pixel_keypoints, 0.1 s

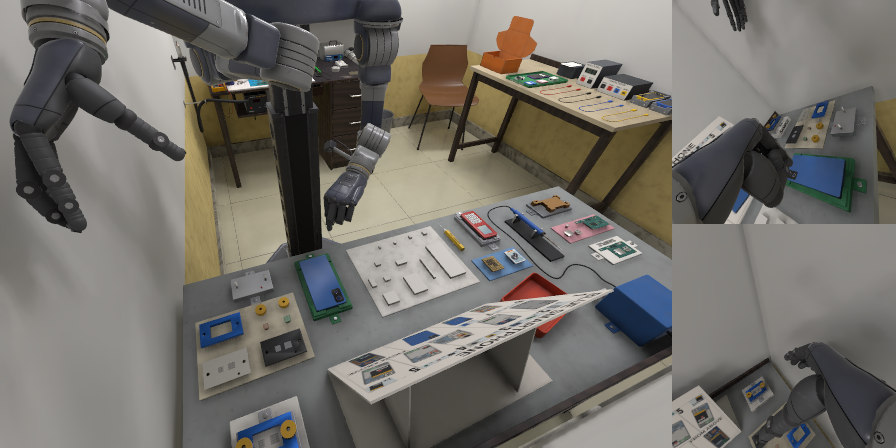R -218 -44 315, 53 75 40, -55 67 -50, 96, tips 15 -12 123, 21 106 124, 4 106 125, -13 107 122, -28 104 102. L -12 6 736, -19 90 39, 46 -27 85, 0, tips 21 -44 80, 17 -47 124, 6 -44 74, -10 -40 66, -22 -39 60. Base. Camera 654, 1 -73 -68

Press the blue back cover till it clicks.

R183274501 L504431500t500500500i499498501m500500500r500500501l500500500 B500500500
